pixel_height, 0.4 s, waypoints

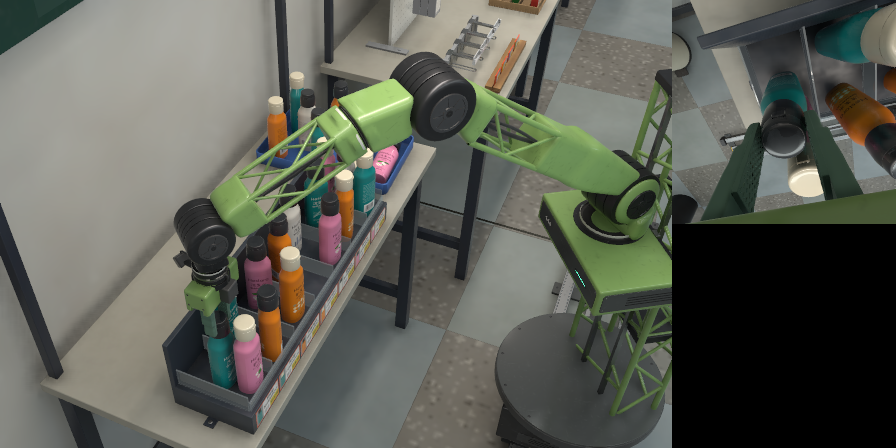R -225 1145 985, 0 100 -1, 41 1 91, 39. Base. Camera 1374, 0 67 74, 100 0 0

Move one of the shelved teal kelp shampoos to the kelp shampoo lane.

R217324229500500500521 B500500500
